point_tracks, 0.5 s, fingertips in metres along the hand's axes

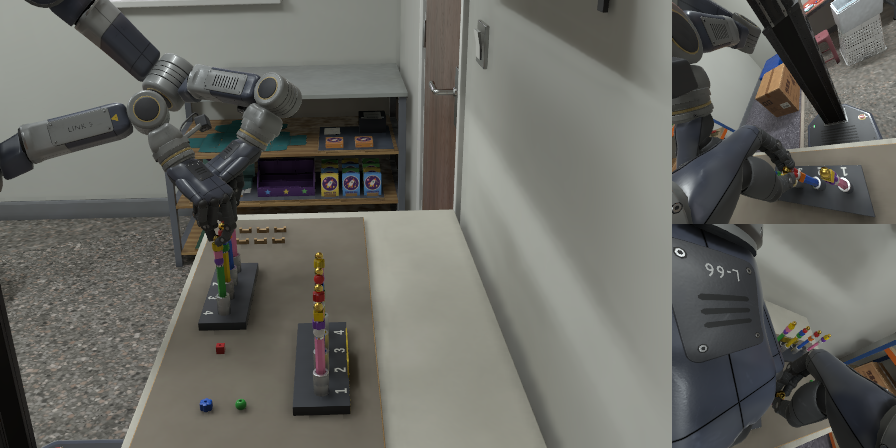R -206 20 1300, 2 92 39, 85 19 -50, 6, tips 15 35 124, 24 56 125, 6 58 126, -10 42 56, -22 42 51. L -207 -25 1402, 2 92 39, 88 -21 44, 6, tips 16 -36 124, 24 -55 126, 6 -59 126, -10 -42 56, -22 -42 51. Base. Camera 1462, -3 -92 -39
0: (209.8, 168.7, 1.253)
1: (210.2, 232.9, 1.307)
2: (221.9, 235.8, 1.294)
3 thumb: (0.015, 0.035, 0.124)
4 index: (0.024, 0.056, 0.125)
5 middle: (0.006, 0.058, 0.126)
6 ring: (-0.010, 0.042, 0.056)
7 little: (-0.022, 0.042, 0.051)
10: (219.0, 148.5, 1.355)
11: (230.7, 208.5, 1.408)
12: (217.8, 211.3, 1.397)
13 thumb: (0.016, -0.036, 0.124)
14 index: (0.024, -0.055, 0.126)
15 middle: (0.006, -0.059, 0.126)
16 ring: (-0.010, -0.042, 0.056)
17 little: (-0.022, -0.042, 0.051)
base: (0.000, 0.000, 0.000)

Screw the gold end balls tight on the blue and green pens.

0: (209.6, 168.8, 1.253)
1: (204.2, 235.4, 1.297)
2: (226.5, 233.5, 1.303)
3 thumb: (0.015, 0.030, 0.124)
4 index: (0.024, 0.063, 0.125)
5 middle: (0.006, 0.063, 0.126)
6 ring: (-0.010, 0.040, 0.061)
7 little: (-0.022, 0.041, 0.054)
10: (218.7, 148.5, 1.355)
11: (228.6, 206.2, 1.418)
12: (219.5, 213.6, 1.386)
13 thumb: (0.016, -0.032, 0.124)
14 index: (0.024, -0.062, 0.125)
15 middle: (0.006, -0.064, 0.126)
16 ring: (-0.010, -0.040, 0.061)
17 little: (-0.021, -0.039, 0.055)
